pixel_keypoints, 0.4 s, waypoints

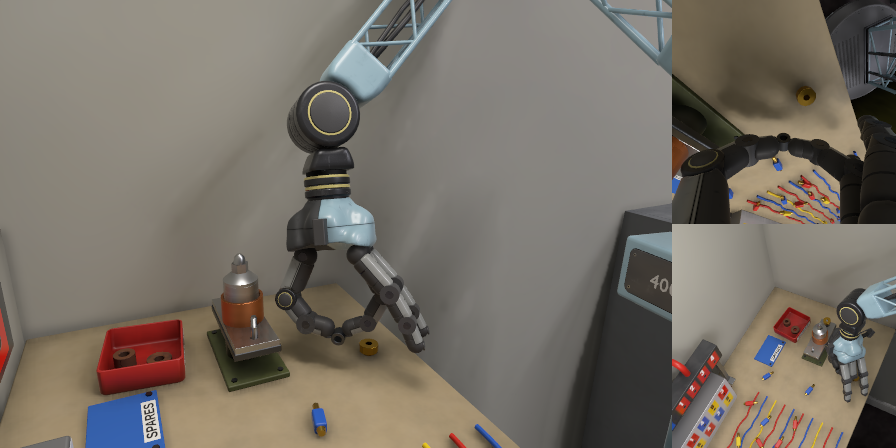R 4 142 620, 8 100 3, 97 -7 -21, 9, tips 0 -18 158, 30 103 173, 0 15 160, -30 99 174. Camera 368, 0 -96 -29

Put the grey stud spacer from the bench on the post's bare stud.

R474463403478605450494602458t500504498i500496502m500494497r500498501
